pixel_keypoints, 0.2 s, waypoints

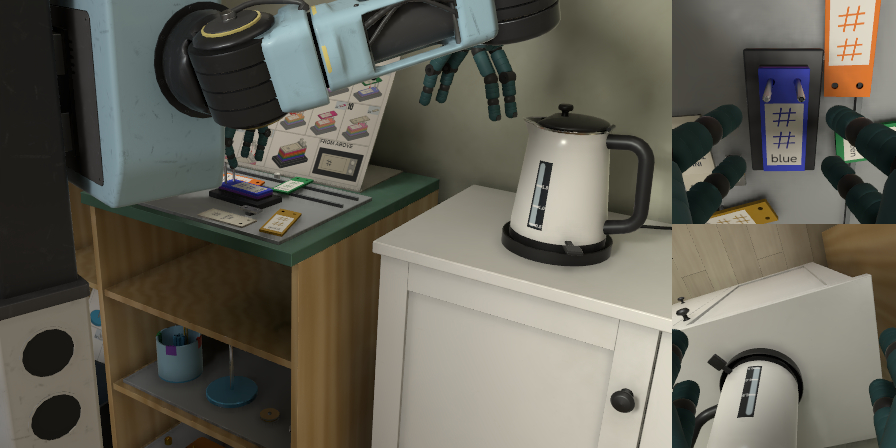R 192 -178 1079, -3 94 34, -65 -28 71, 112, tips 19 -66 131, 19 66 131, -19 66 131, -19 -66 131. L -185 -130 1408, -2 94 35, 62 -26 74, 50, tips 19 33 131, 19 -33 131, -19 -33 131, -19 33 131. Base. Camera 463, 2 -94 -35

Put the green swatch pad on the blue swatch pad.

R636192500 L412295505428384503395393507t500500500i500500500m500500500r500500500 B500500500
